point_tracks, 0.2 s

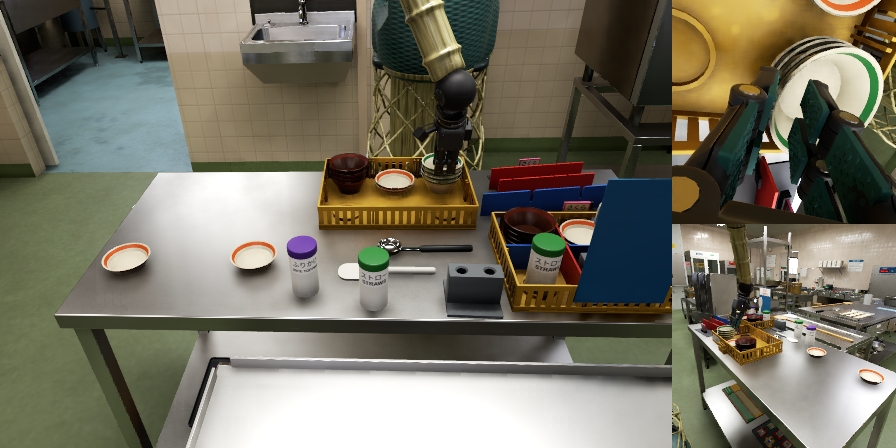R 267 -149 1257, 8 57 82, 4 -82 57, 20. Base. Camera 697, -4 -83 -56
0: (448.6, 127.4, 1.159)
1: (444.1, 168.6, 1.246)
2: (442.8, 156.5, 1.269)
base: (0.000, 0.000, 0.000)

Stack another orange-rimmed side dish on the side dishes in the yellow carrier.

0: (441.4, 119.4, 1.137)
1: (437.8, 162.5, 1.223)
2: (437.3, 150.4, 1.246)
